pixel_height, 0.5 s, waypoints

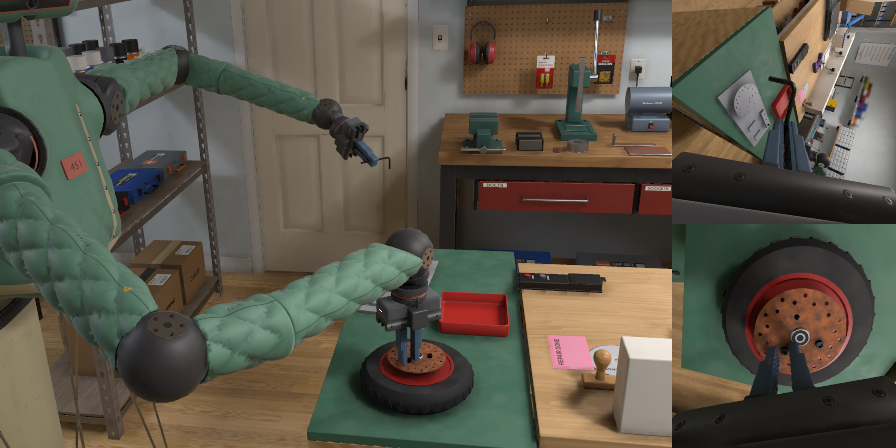R 109 726 1163, 0 100 0, 93 0 37, 15. L 78 557 1871, 58 48 -66, 25 -87 -42, 4. Base. Camera 809, -1 37 93, 100 4 0

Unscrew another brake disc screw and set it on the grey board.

R408354082501627500500 L372159252500500500496 B500500500
